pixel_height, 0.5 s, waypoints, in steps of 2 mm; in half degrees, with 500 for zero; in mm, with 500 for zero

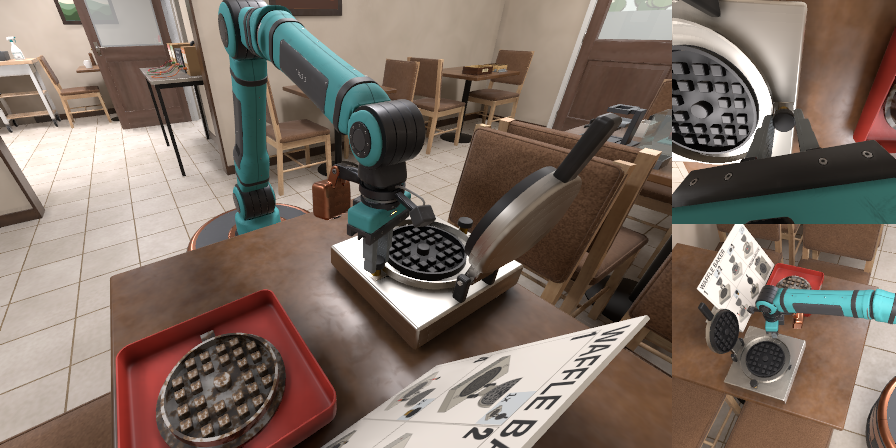R 66 351 427, 0 100 0, -67 0 -74, 28. Camera 1200, -1 54 84, 100 2 0

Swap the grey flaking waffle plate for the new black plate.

R376259425500485500510
